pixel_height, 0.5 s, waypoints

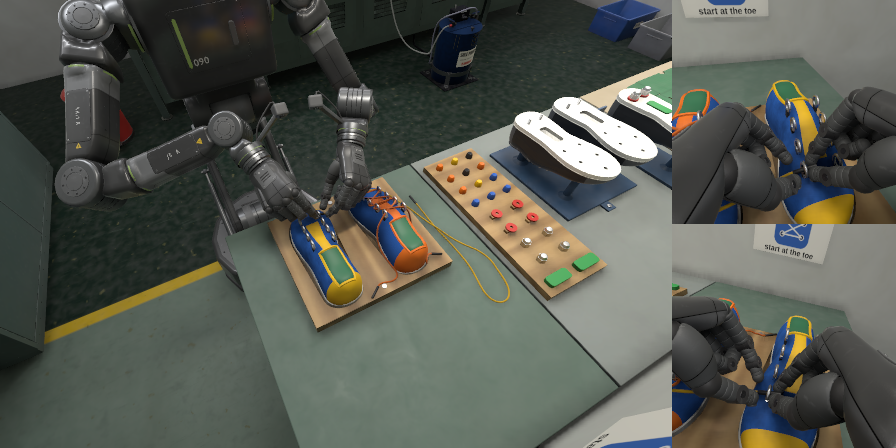R -71 523 430, 54 84 -8, 31 -29 -91, 0, tips 15 38 124, 16 54 126, 6 45 66, -10 42 58, -22 40 53. L -39 524 442, -51 76 -40, -46 15 87, 4, tips 15 -33 125, 16 -60 125, 6 -44 72, -10 -39 64, -22 -40 57. Base. Camera 604, -3 80 61, 100 4 0

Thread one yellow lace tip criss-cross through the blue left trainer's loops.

R303213086499499499500t501507498i501493498m500500500r500499501l500500501 L325196113488491523501t500500500i500500500m500500502r500500502l500500501 B500501500
